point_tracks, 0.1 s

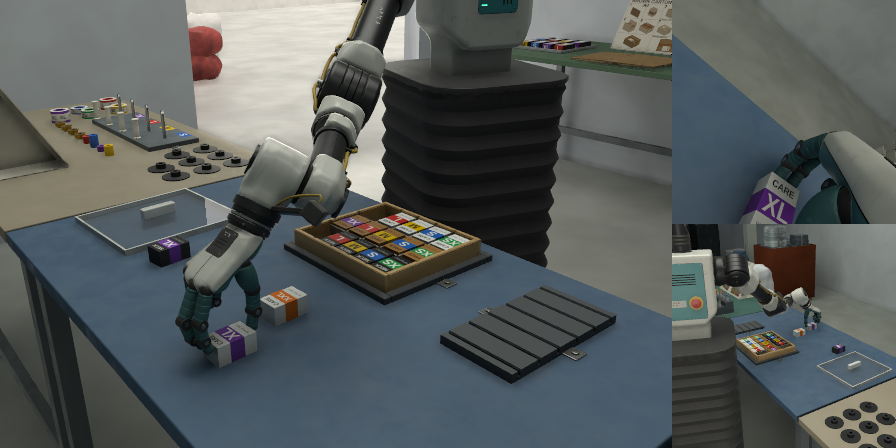R -144 142 893, 1 93 37, -75 26 -61, 58, tips 15 7 125, 24 80 125, 6 80 126, -10 40 66, -21 39 60. Base. Camera 499, -2 -93 -38
0: (217.9, 247.8, 0.848)
1: (249.6, 321.1, 0.917)
2: (199.5, 342.3, 0.869)
3: (0.015, 0.007, 0.125)
4: (0.024, 0.080, 0.125)
5: (0.006, 0.080, 0.126)
6: (-0.010, 0.040, 0.066)
7: (-0.021, 0.039, 0.060)
base: (0.000, 0.000, 0.000)

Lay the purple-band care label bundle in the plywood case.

0: (218.1, 248.0, 0.848)
1: (244.8, 323.4, 0.912)
2: (205.1, 340.2, 0.874)
3: (0.016, 0.021, 0.124)
4: (0.024, 0.077, 0.125)
5: (0.006, 0.076, 0.125)
6: (-0.010, 0.040, 0.063)
7: (-0.021, 0.039, 0.057)
